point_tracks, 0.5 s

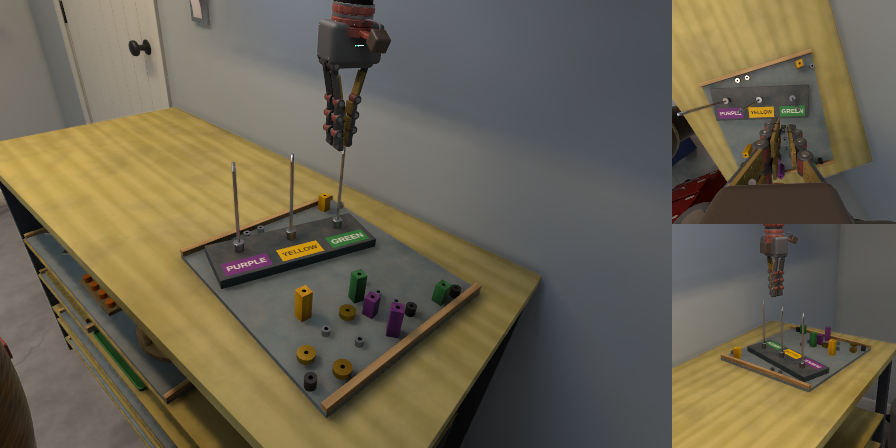R 9 -154 698, -8 84 54, 87 -20 45, 12. Base. Camera 496, 8 -83 -54
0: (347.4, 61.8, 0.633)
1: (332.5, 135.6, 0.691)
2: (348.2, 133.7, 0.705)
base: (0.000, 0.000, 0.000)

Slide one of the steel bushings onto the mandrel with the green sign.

0: (351.5, 60.9, 0.668)
1: (337.8, 130.9, 0.727)
2: (351.4, 129.3, 0.740)
